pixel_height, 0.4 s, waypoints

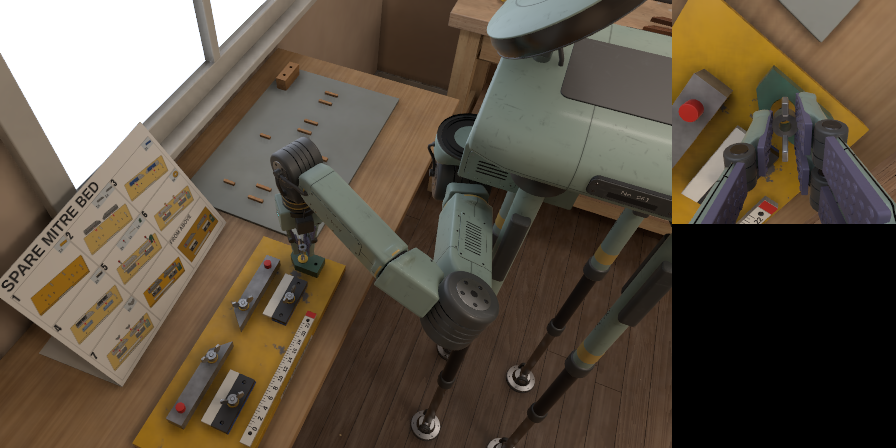R -63 918 661, -1 100 1, 96 0 29, 15. Base. Camera 1007, 1 79 61, 100 -1 0

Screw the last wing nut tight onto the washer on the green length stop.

R301247084499500500485 B500500500
